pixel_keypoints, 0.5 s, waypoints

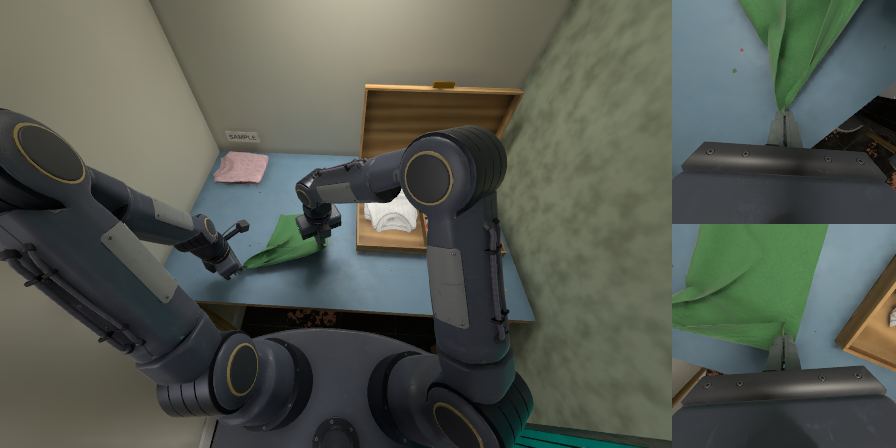R -45 48 735, 0 57 82, 91 -35 24, 2. L -279 131 727, 11 50 86, 60 65 -46, 2. Base. Head 5 55. Camera 708, 0 -57 -82

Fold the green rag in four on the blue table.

R487513494486547496491545492 L382541500404568503403564497 E499500
